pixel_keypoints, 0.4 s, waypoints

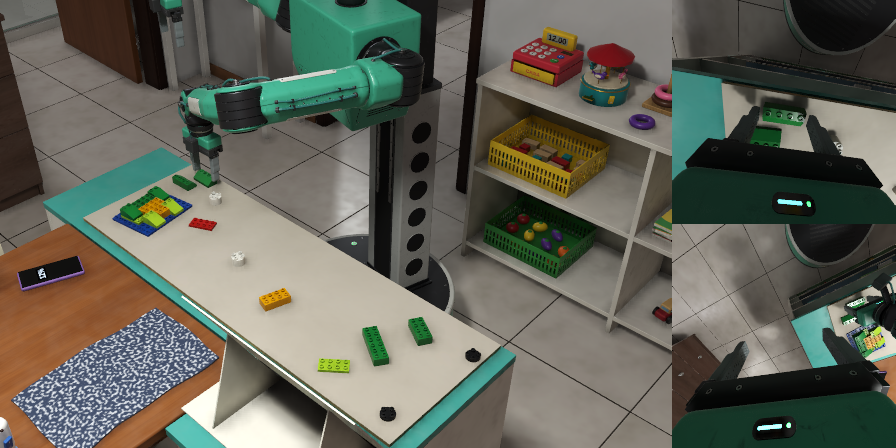R -451 -520 2238, 2 80 59, 51 50 -70, 110. L -352 -144 2201, 1 82 58, 72 39 -57, 70. Base. Camera 1224, -1 -81 -59

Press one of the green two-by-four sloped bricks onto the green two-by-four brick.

R330155500 L365361500377426503363414497
